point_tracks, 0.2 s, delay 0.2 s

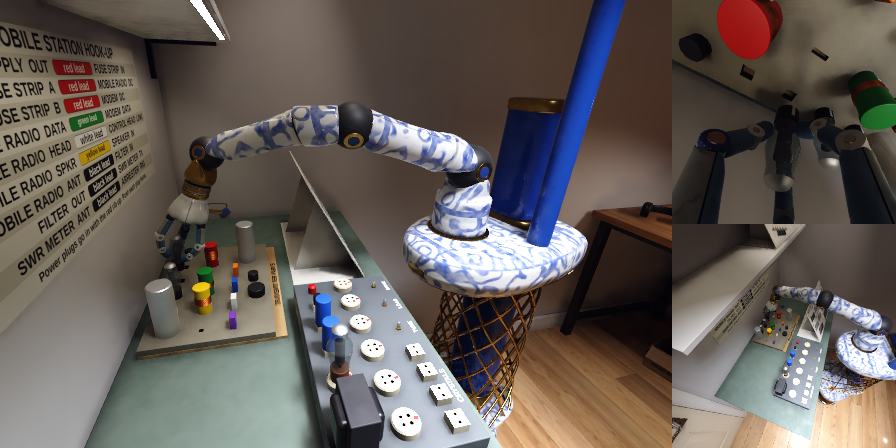R -381 68 804, -38 90 23, 25 34 -90, 27, tips 0 -21 146, 19 11 146, -19 11 146. Base. Camera 497, 3 -92 -40
0: (190.1, 205.8, 0.776)
1: (177.9, 247.2, 0.825)
2: (174.5, 255.4, 0.782)
3: (0.000, -0.021, 0.146)
4: (0.019, 0.011, 0.146)
5: (-0.019, 0.011, 0.146)
base: (0.000, 0.000, 0.000)

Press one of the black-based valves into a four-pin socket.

0: (204.3, 178.9, 0.722)
1: (190.6, 226.2, 0.765)
2: (188.6, 231.3, 0.736)
3: (0.000, -0.002, 0.136)
4: (-0.004, -0.003, 0.131)
5: (0.004, -0.003, 0.132)
